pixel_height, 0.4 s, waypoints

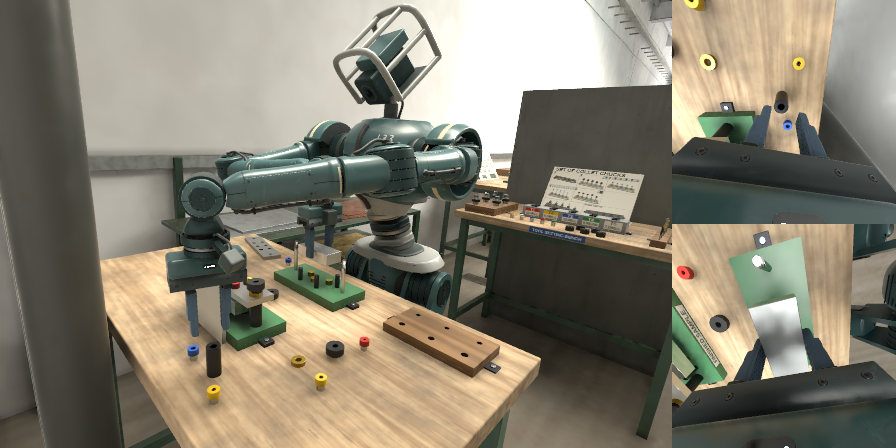R -28 297 881, 0 100 0, 73 0 69, 50. L -186 307 522, 1 100 0, -88 1 -48, 36. Base. Camera 402, 1 25 97, 100 -5 0

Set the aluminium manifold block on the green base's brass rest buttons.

R318256088500500499490 L209323095 B500500500
